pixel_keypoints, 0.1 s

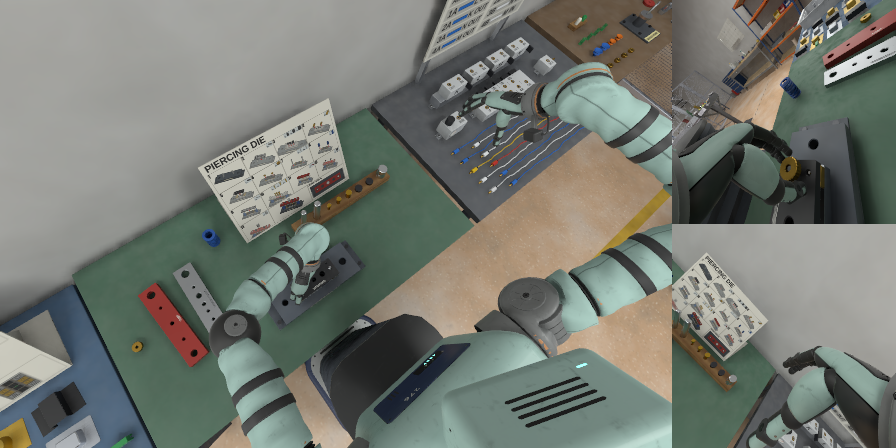R 318 -214 691, -8 36 93, -61 -76 24, 81, tips 13 -10 103, 20 89 104, 5 90 105. L -105 184 898, -9 36 93, 18 -91 37, 35, tips 13 -16 105, 20 -63 105, 5 -63 106. Base. Camera 1844, 8 -36 -93

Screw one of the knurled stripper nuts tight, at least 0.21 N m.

R675291498659377498626331498t500500500i500500500m500500500 L462583499461583496464606502t500500499i500500500m500500499
